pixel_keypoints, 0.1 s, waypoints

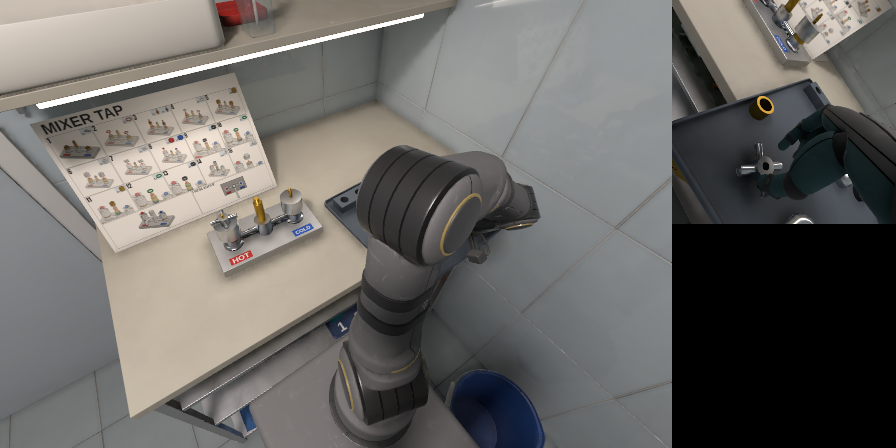R 198 52 672, 0 65 76, -79 -47 39, 21, tips 13 16 104, 13 63 105, 5 36 62. Base. Head -34 50. Camera 592, 0 -64 -76

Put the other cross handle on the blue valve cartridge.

R600484513593542513579532509t501500500m500500500 B500500500 E499500
